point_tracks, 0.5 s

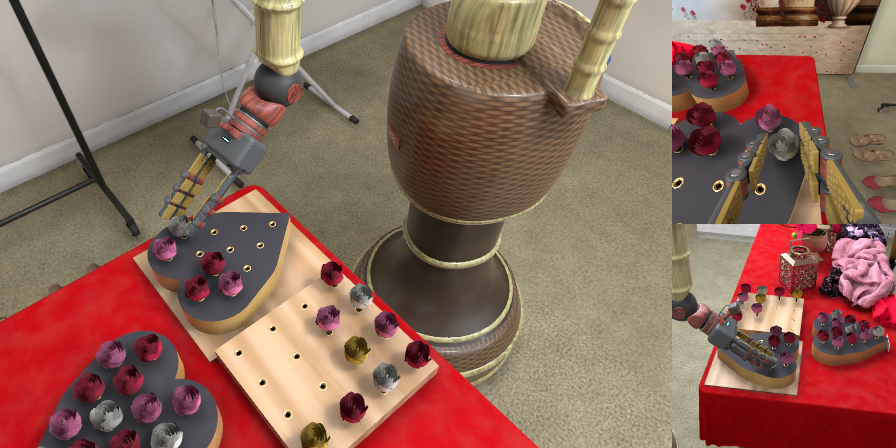R -258 -11 874, -58 81 4, -72 -54 43, 40. Camera 747, 0 -65 -76
0: (223.7, 158.9, 0.869)
1: (193.6, 226.2, 0.861)
2: (172.8, 207.3, 0.887)

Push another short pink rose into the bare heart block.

0: (244.9, 130.1, 0.816)
1: (217.1, 203.0, 0.806)
2: (192.0, 185.1, 0.829)
